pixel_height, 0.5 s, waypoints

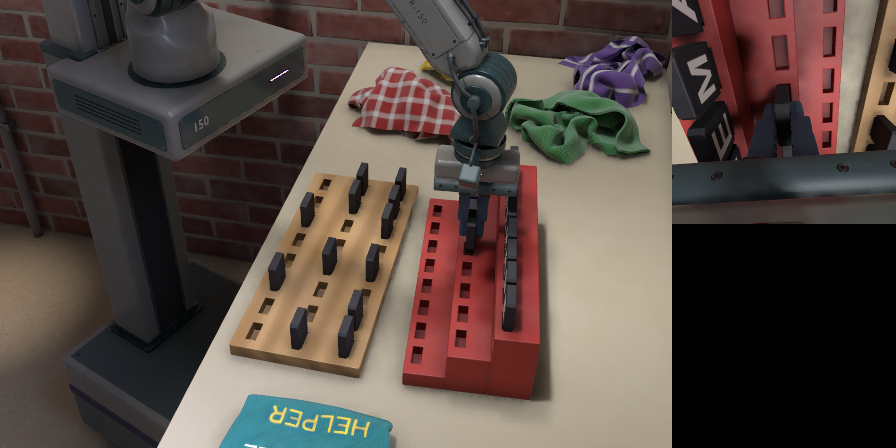R 175 715 912, 1 100 0, -98 1 19, 11. Base. Camera 821, -2 61 79, 100 3 0

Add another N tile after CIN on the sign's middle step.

R469232094500500500489 B500500500
